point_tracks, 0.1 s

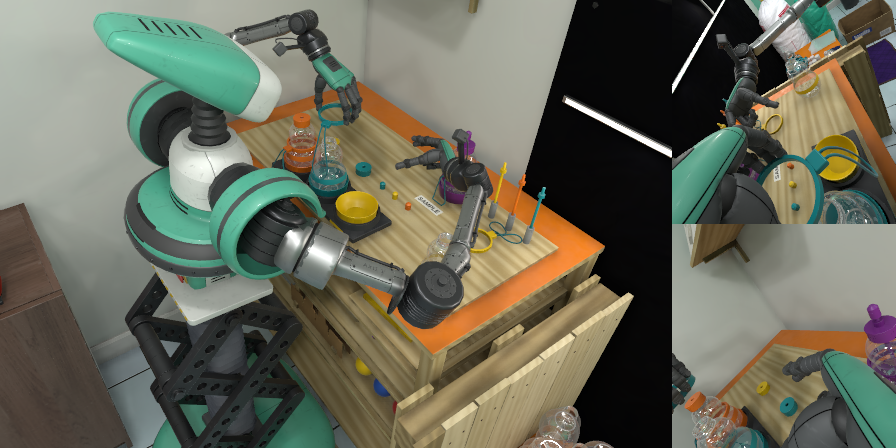R 176 -171 1355, -85 -4 52, 44 -60 68, 96, tips 15 -13 123, 24 105 125, 7 106 125, -10 41 66, -21 39 59. L -6 -274 1380, 0 75 66, -76 -43 49, 79, tips 15 -1 125, 21 -93 125, 4 -96 125, -13 -92 121, -27 -91 108. Base. Camera 1848, 2 -75 -66
0: (456.0, 150.6, 1.293)
1: (399.4, 164.7, 1.316)
2: (416.1, 140.2, 1.394)
3: (0.015, -0.013, 0.123)
4: (0.024, 0.105, 0.125)
5: (0.007, 0.106, 0.125)
6: (-0.010, 0.041, 0.066)
7: (-0.021, 0.039, 0.059)
10: (332.4, 66.3, 1.301)
11: (317.6, 105.2, 1.404)
12: (348.1, 118.6, 1.356)
13: (0.015, -0.001, 0.125)
14: (0.021, -0.093, 0.125)
15: (0.004, -0.096, 0.125)
16: (-0.013, -0.092, 0.121)
17: (-0.027, -0.091, 0.108)
base: (0.000, 0.000, 0.000)

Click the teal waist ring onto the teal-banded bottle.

0: (456.1, 150.6, 1.293)
1: (399.5, 164.8, 1.316)
2: (416.2, 140.3, 1.395)
4: (0.024, 0.106, 0.125)
6: (-0.010, 0.040, 0.065)
7: (-0.021, 0.040, 0.059)
10: (325.7, 77.4, 1.326)
11: (317.6, 114.5, 1.431)
12: (334.6, 129.5, 1.377)
13: (0.015, -0.038, 0.122)
14: (0.020, -0.068, 0.124)
15: (0.004, -0.089, 0.125)
16: (-0.012, -0.086, 0.122)
17: (-0.027, -0.091, 0.109)
